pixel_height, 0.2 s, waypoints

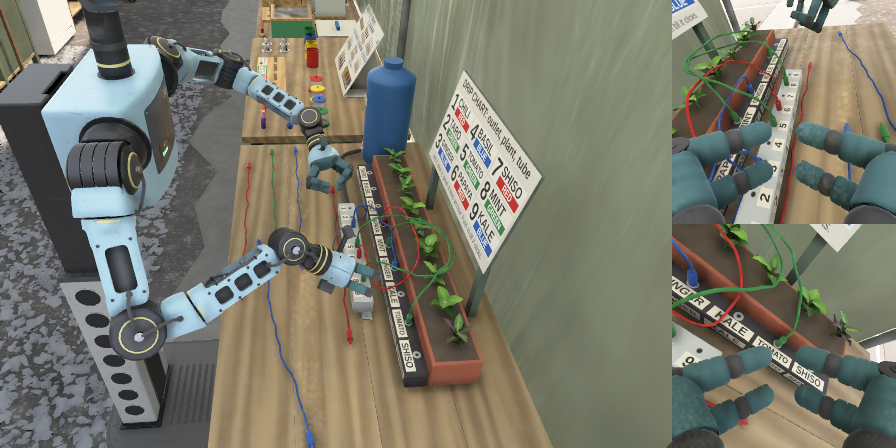R 108 774 739, 81 57 9, 44 -50 -74, 17, tips 19 -16 109, 19 16 109, -19 16 109, -19 -16 109. L 23 767 1071, 32 48 -82, -95 14 -29, 17, tips 19 16 109, 19 -17 109, -19 -17 109, -19 17 109. Base. Camera 926, 2 63 77, 100 -3 0

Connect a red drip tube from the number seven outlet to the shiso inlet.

R363289132481481527501t500500500i500500500m500500500r500500500 L332181140530522491500t500500500i500500500m500500500r500500500 B500500500
